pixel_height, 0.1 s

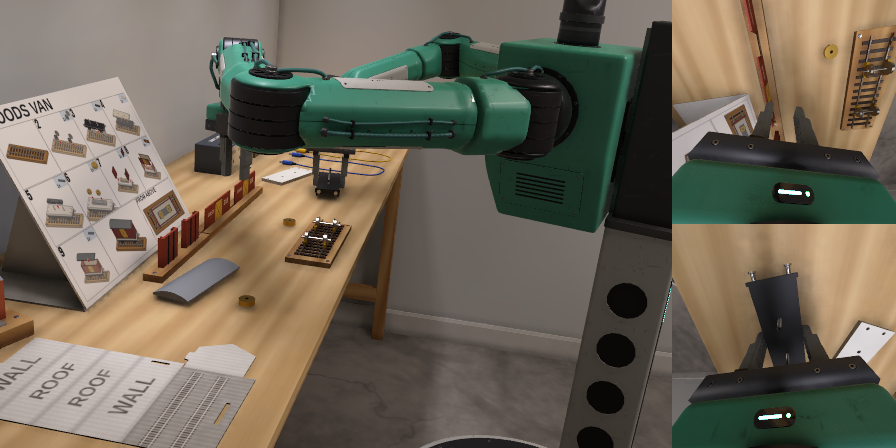R 20 441 1632, 0 100 1, -100 0 4, 52. L -161 350 1311, 0 100 1, 88 1 -47, 31. Base. Camera 463, 3 32 95, 100 -8 0

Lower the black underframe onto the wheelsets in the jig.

R328178028500500500495 L234171113500500500500
